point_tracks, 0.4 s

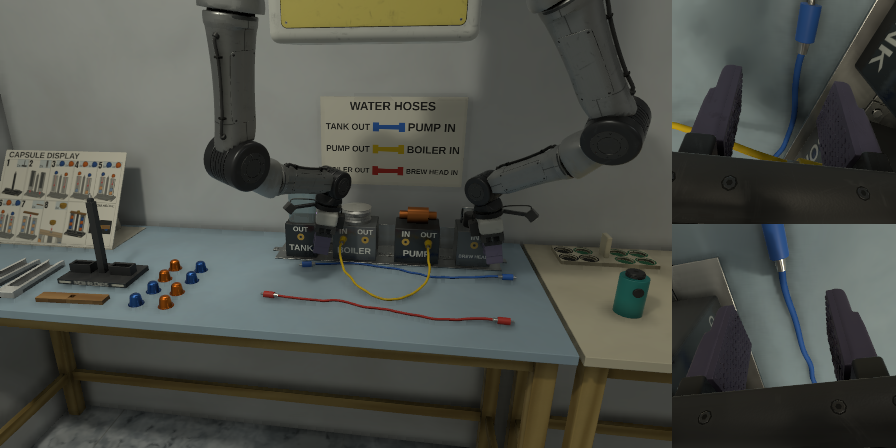R 393 74 1205, 20 93 30, -16 33 -93, 54. L -40 55 1275, -18 93 32, -4 -33 94, 54. Base. Camera 549, -1 -94 -34
0: (486.4, 207.5, 1.169)
1: (489.4, 247.1, 1.239)
2: (493.7, 258.4, 1.171)
10: (327.9, 201.0, 1.236)
11: (319.8, 238.6, 1.309)
12: (320.2, 249.0, 1.240)
base: (0.000, 0.000, 0.000)

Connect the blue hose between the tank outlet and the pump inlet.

0: (490.8, 214.1, 1.172)
1: (494.3, 255.2, 1.230)
2: (497.4, 262.5, 1.187)
10: (323.4, 206.7, 1.240)
11: (317.9, 244.1, 1.312)
12: (313.6, 253.0, 1.253)
